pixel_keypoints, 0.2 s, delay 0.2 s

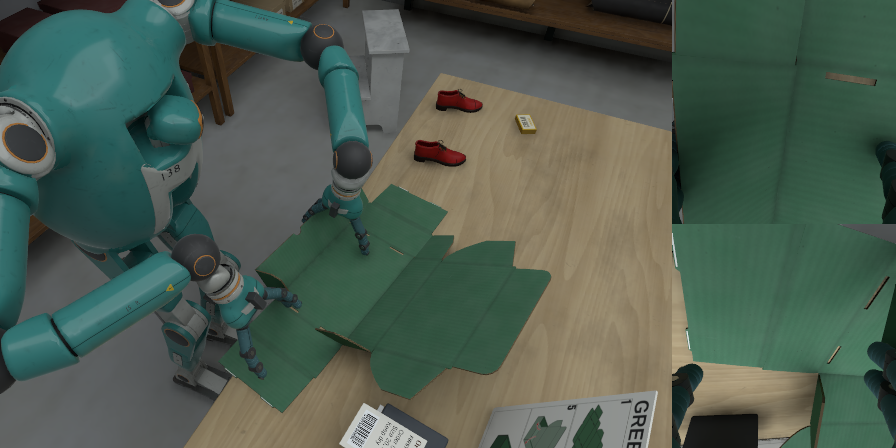R -108 201 894, 44 64 62, 33 -77 55, 124, tips 0 -71 146, 12 70 146, -12 70 146. L -1 18 1109, -14 59 80, 83 50 -23, 126, tips 0 79 144, 12 -74 147, -12 -74 147. Base. Camera 1674, -1 -66 -75

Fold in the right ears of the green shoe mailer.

R449565520454670532481575529t500500500i500500500m500500500 L508465506524537508473489504t500489504i500502500m500506503 B500500500
